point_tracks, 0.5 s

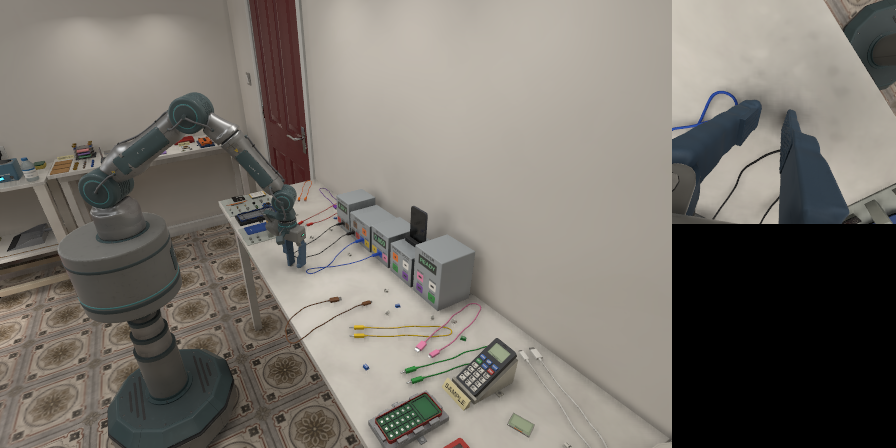R -156 135 1378, 5 88 47, -84 -21 50, 30. Base. Camera 776, -5 -88 -47
0: (287.7, 231.5, 1.321)
1: (296.9, 262.5, 1.365)
2: (286.0, 258.9, 1.390)
base: (0.000, 0.000, 0.000)

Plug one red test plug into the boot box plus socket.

0: (274.3, 235.4, 1.306)
1: (281.6, 268.0, 1.344)
2: (275.9, 261.5, 1.382)
